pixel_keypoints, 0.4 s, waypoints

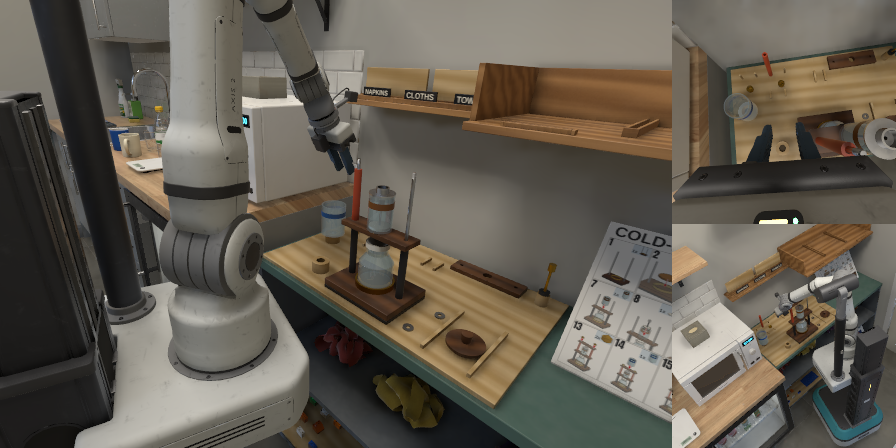R 21 -142 891, 34 69 63, 65 32 -69, 33. Base. Camera 520, 4 -92 -40

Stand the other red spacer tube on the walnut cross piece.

R521386662527433649541440649 B500500500
